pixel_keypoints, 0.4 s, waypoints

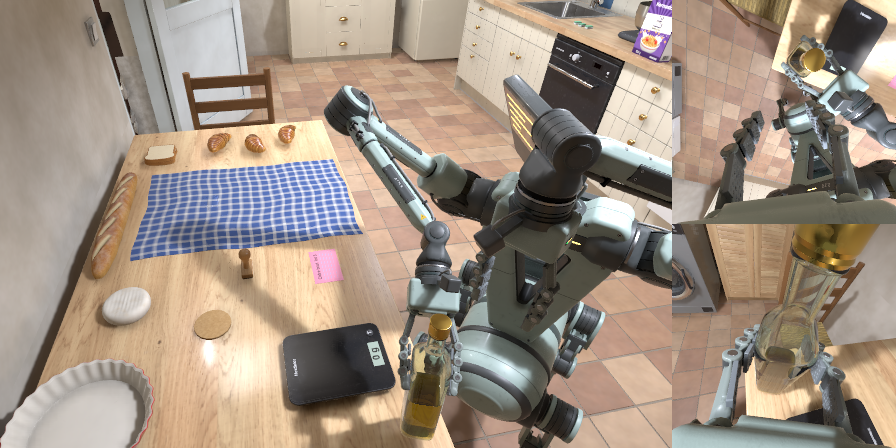R 149 253 688, -12 92 -37, -99 -9 11, 60. L 234 108 593, -1 79 61, -70 -44 57, 64. Camera 1579, 0 -79 -61

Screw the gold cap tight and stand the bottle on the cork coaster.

R560582522557691523522675537 L710508503656586503712634503
